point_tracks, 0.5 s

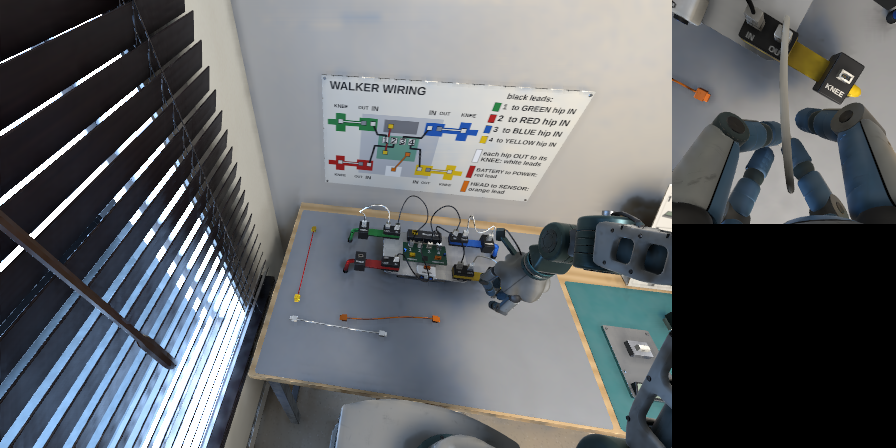R 393 169 768, -4 52 86, 91 37 -18, 2, tips 0 -11 156, 28 0 160, 0 10 157, -28 0 161. Base. Camera 806, 0 -66 -75
0: (523.4, 273.7, 0.666)
1: (491.5, 290.4, 0.770)
2: (500.7, 294.1, 0.766)
3: (0.000, -0.011, 0.156)
4: (0.028, 0.000, 0.160)
5: (0.000, 0.010, 0.157)
6: (-0.028, 0.000, 0.161)
base: (0.000, 0.000, 0.000)

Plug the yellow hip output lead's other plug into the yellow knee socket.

0: (528.3, 253.8, 0.675)
1: (501.5, 283.3, 0.764)
2: (509.0, 281.9, 0.767)
3: (0.000, 0.008, 0.145)
5: (0.000, -0.022, 0.132)
6: (-0.027, 0.000, 0.161)
